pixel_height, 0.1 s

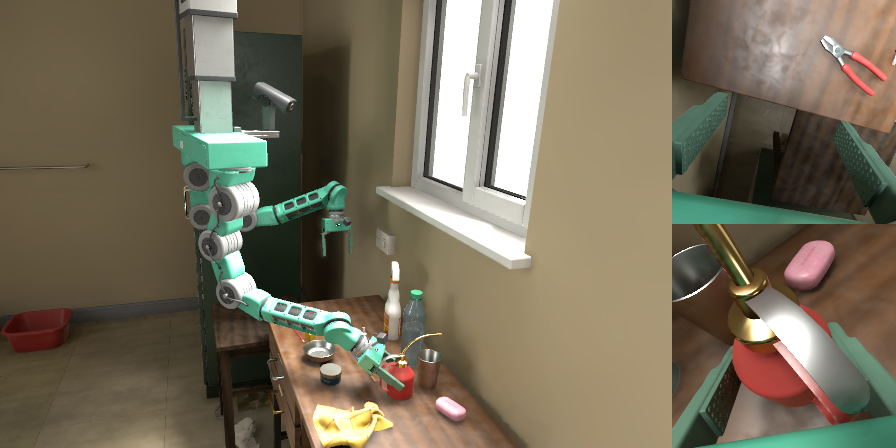R 216 825 1235, 81 56 -20, -24 0 -97, 75. L 22 652 1858, 6 98 -20, -95 -1 -32, 104. Base. Camera 875, 1 28 96, 100 -3 0

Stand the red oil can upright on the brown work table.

R401378048500500500522 L336251224 B500500500
